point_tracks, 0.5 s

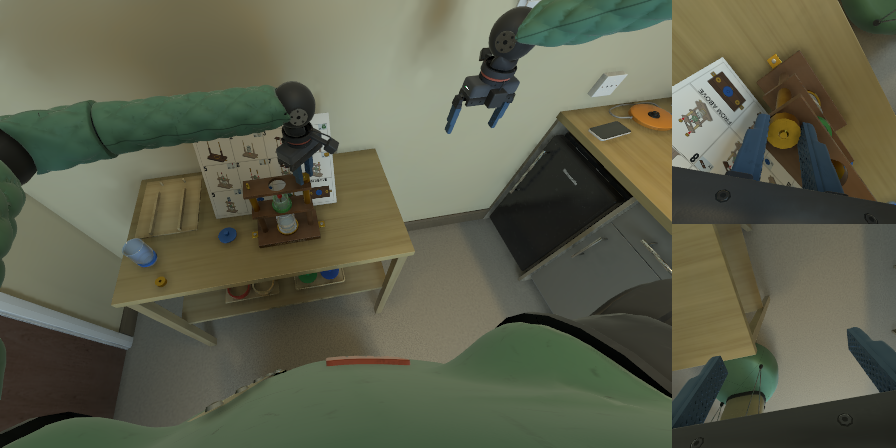R 347 -255 722, 0 55 84, 98 -16 11, 110. L -84 -128 748, 1 54 84, -61 66 -43, 27. Base. Camera 805, 0 -55 -84
0: (492.2, 78.0, 0.622)
1: (446.5, 126.9, 0.715)
2: (493.6, 120.7, 0.729)
10: (298.0, 138.8, 0.647)
11: (297.4, 180.1, 0.738)
12: (309.1, 169.6, 0.758)
base: (0.000, 0.000, 0.000)

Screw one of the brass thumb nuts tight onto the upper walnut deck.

0: (492.1, 78.1, 0.622)
1: (446.5, 127.0, 0.715)
2: (493.6, 120.7, 0.729)
10: (297.7, 138.8, 0.648)
11: (299.4, 174.2, 0.750)
12: (306.8, 175.1, 0.748)
